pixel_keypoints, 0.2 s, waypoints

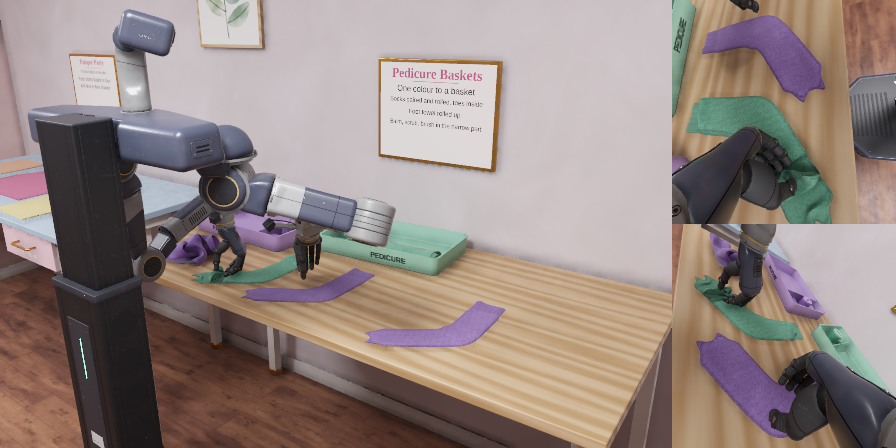R -92 129 1685, 2 94 33, -13 -32 94, 35, tips 15 22 124, 21 72 125, 4 71 125, -12 71 121, -28 74 109. L -345 139 1847, -48 83 27, -88 -47 -13, 17, tips 15 -31 124, 21 -62 125, 4 -63 125, -13 -62 122, -27 -65 110. Base. Camera 751, -2 -95 -32

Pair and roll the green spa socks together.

R464507500467575498465561502t500500500i501501500m500501500l500500500 L404513498381558498395568499t500505500i500494500m500494500r500493500l500494500 B500500500
